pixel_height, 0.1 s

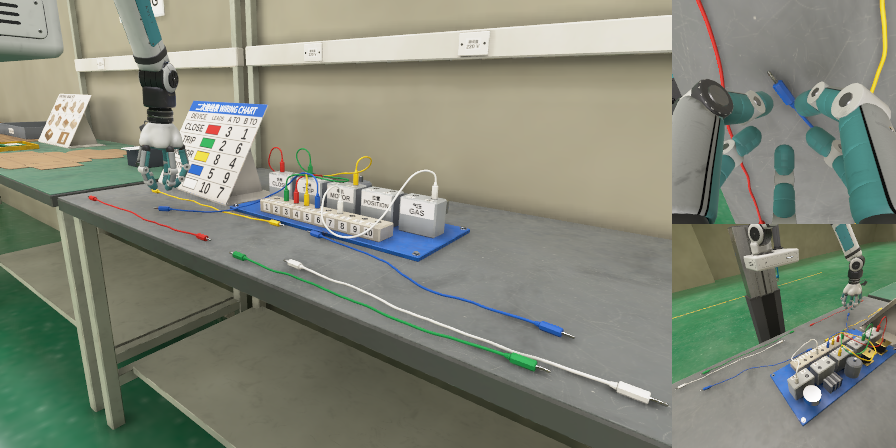R -433 226 1086, -6 100 2, 98 7 -16, 39, tips 0 -28 146, 26 -8 147, 16 22 147, -16 22 147, -26 -9 147. Camera 302, 0 29 96, 100 -2 0

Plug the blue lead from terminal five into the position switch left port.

R162184069499504502501t500500500i500500500m500500500r500500500l500500500
